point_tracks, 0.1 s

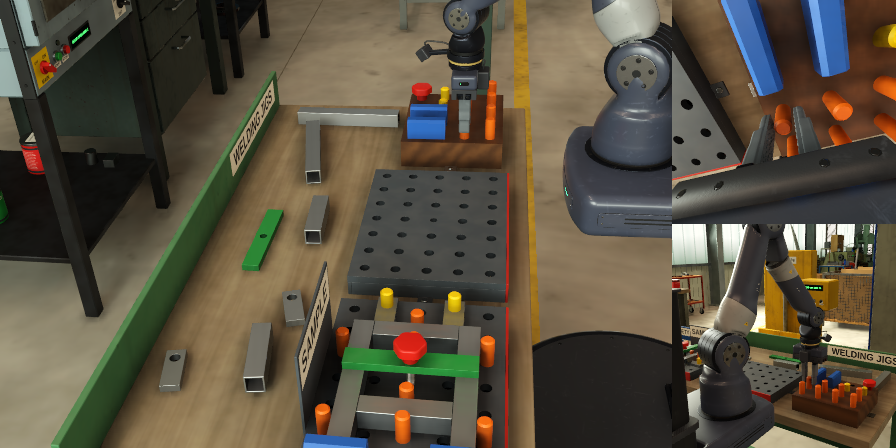R 254 -200 1677, 7 84 54, 17 -54 82, 25. Base. Camera 842, -6 -84 -54
0: (464.6, 64.4, 1.612)
1: (463.2, 126.7, 1.658)
2: (464.3, 116.7, 1.695)
base: (0.000, 0.000, 0.000)

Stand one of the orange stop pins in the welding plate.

0: (464.5, 65.0, 1.613)
1: (463.2, 125.4, 1.665)
2: (464.0, 118.8, 1.689)
